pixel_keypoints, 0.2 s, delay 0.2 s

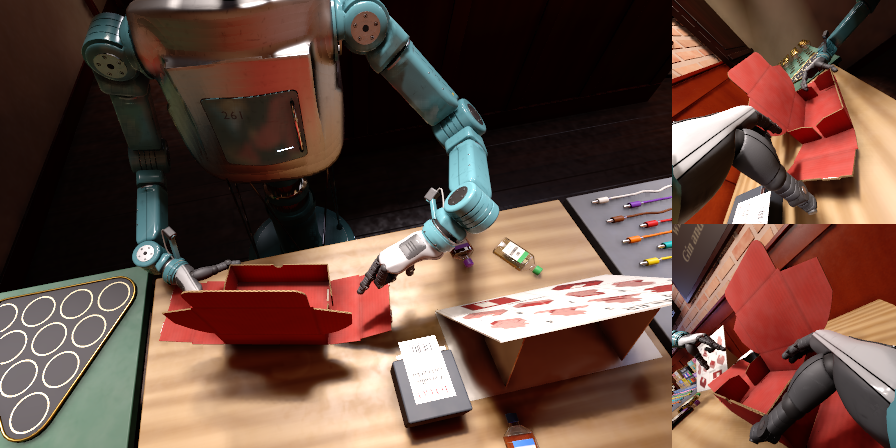R -226 140 816, 98 -2 22, 17 71 -68, 96, tips 15 -17 120, 21 97 125, 6 101 125. L 101 114 725, -15 64 75, 88 -25 40, 72, tips 15 12 123, 15 -105 124, 6 -44 74. Base. Camera 808, -6 -57 -82

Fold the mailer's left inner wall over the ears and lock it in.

R344596501401561501400625502t500501500i500500500m499500500 L608546542604585537568608535t500500500i500500500m500500499 B500500500
